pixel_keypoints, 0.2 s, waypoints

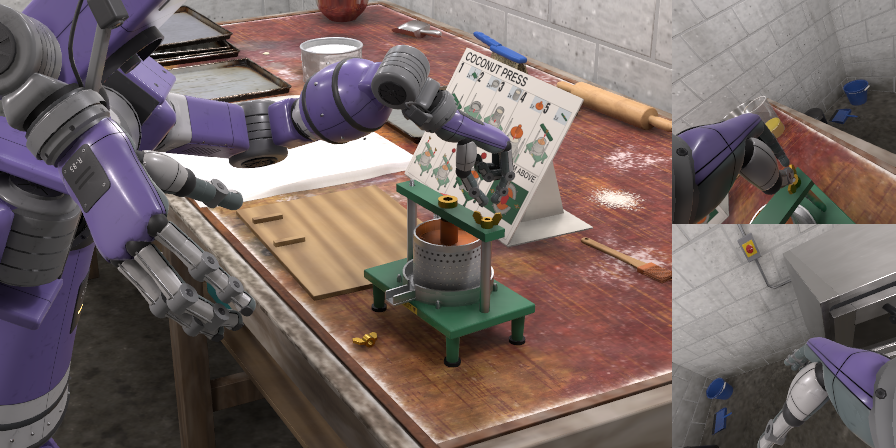R -79 20 847, 75 43 51, 11 68 -73, 96, tips 15 -12 123, 21 106 124, 4 106 125, -13 107 122. L 223 -39 1628, 14 93 35, -98 18 -6, 0, tips 16 -38 122, 17 -55 122, 6 -44 73, -10 -40 64. Base. Camera 1678, -3 -92 -40

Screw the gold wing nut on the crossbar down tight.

R261432500 L646341499643462499659456502t500505502i499494502m500501501r500500501 B500500500
